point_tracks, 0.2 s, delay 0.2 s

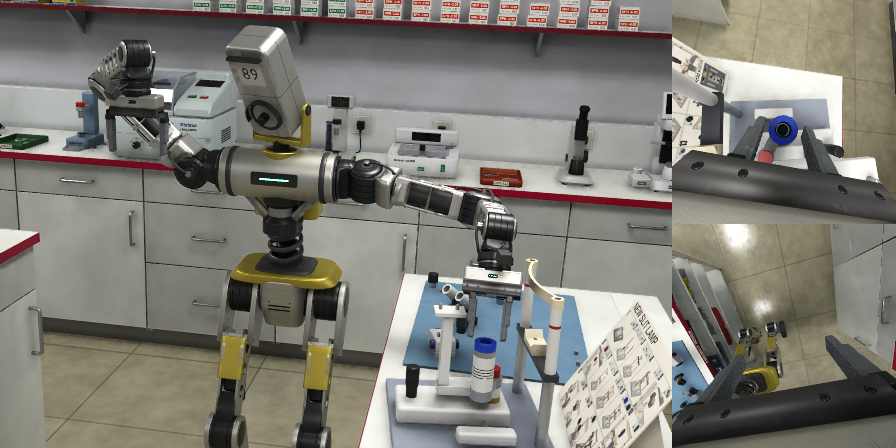R -447 -172 1831, -4 96 28, -98 -9 16, 110. L 289 208 1554, -16 96 -24, -96 -10 25, 51. Base. Camera 846, 4 -96 -28
0: (135.4, 93.5, 1.798)
1: (164.4, 149.0, 1.821)
2: (109.9, 144.9, 1.842)
10: (493.0, 270.9, 1.584)
11: (467.5, 329.4, 1.563)
12: (504.7, 334.3, 1.546)
base: (0.000, 0.000, 0.000)

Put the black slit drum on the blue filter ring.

0: (135.3, 93.5, 1.798)
1: (164.3, 149.0, 1.821)
2: (109.8, 144.9, 1.842)
10: (493.5, 240.3, 1.584)
11: (469.1, 298.8, 1.564)
12: (505.8, 303.6, 1.560)
